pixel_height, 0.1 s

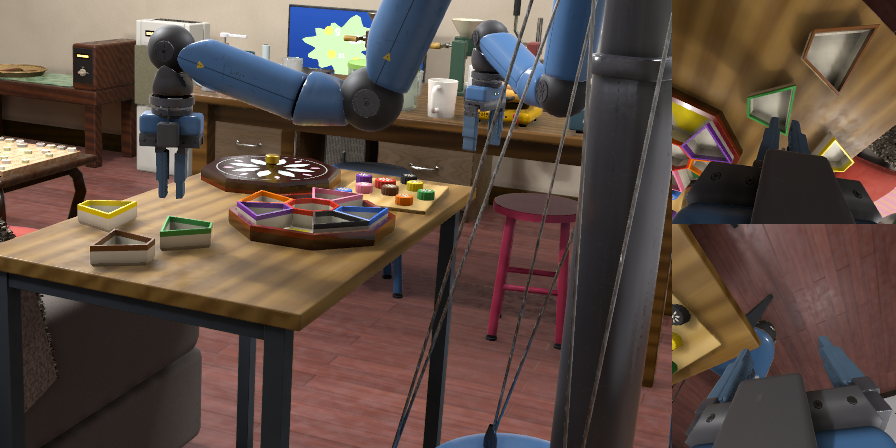R 336 393 2191, 0 100 0, 61 0 79, 94. L -244 390 1602, 0 100 0, -100 0 1, 16. Base. Camera 480, 1 26 97, 100 -5 0

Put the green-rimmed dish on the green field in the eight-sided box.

R481141087 L165196078500495501500 B500500500
